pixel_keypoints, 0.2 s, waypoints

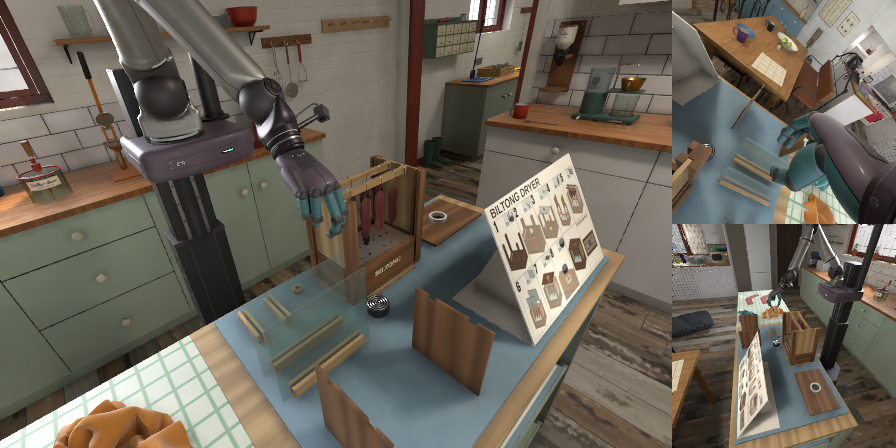R -19 1 579, 10 87 48, 64 31 -71, 36, tips 15 21 124, 24 72 125, 6 72 125, -10 40 66, -21 39 60. Base. Camera 597, -8 -86 -51

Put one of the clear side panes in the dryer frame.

R470489439469569454490593446t500500500i500500500m500500500r500500500l500500500 B500500500
